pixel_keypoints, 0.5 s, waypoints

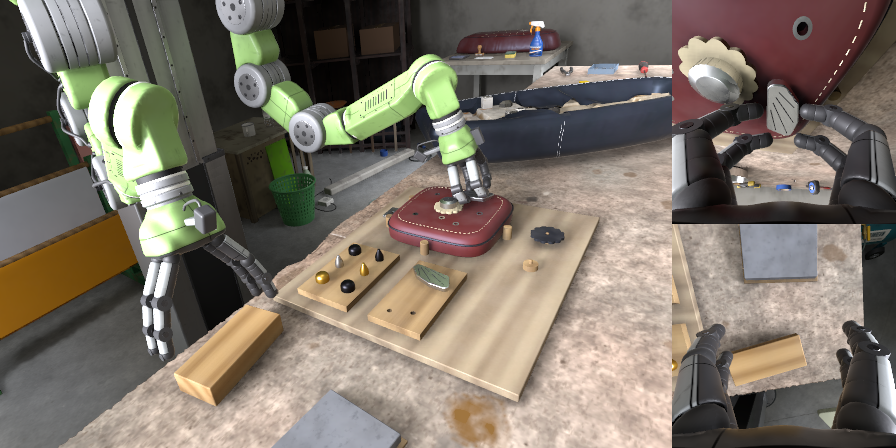R -151 113 549, 30 93 19, -69 36 -63, 126, tips 18 -74 147, 18 74 147, -18 74 147, -18 -74 147. L 294 -60 907, 45 84 30, 37 -48 80, 35, tips 19 23 131, 18 -28 131, -18 -20 131, -18 19 131. Base. Camera 472, -12 -88 -47

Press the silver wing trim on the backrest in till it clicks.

R344499500 L618366498641435501638454495t500503500i500500500m500495500r500505500 B499500500
